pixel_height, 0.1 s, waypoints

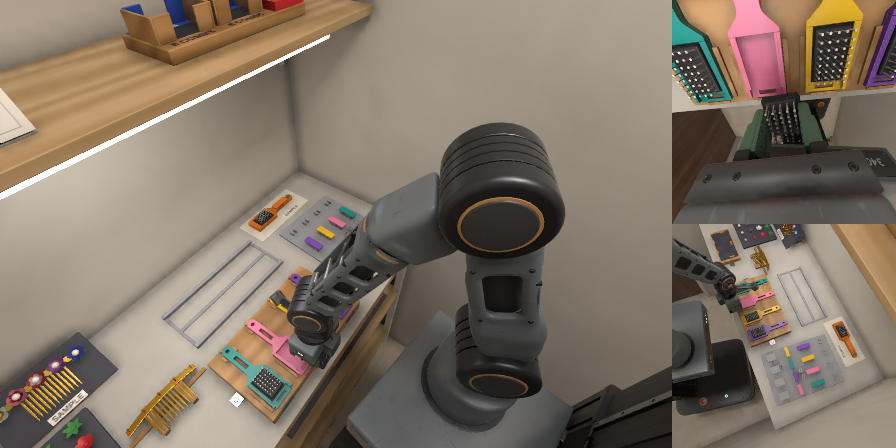R -37 674 277, -1 100 1, 50 0 86, 35. Base. Camera 759, 0 73 68, 100 -1 0

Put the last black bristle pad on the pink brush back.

R315364073499506500465 B500500500
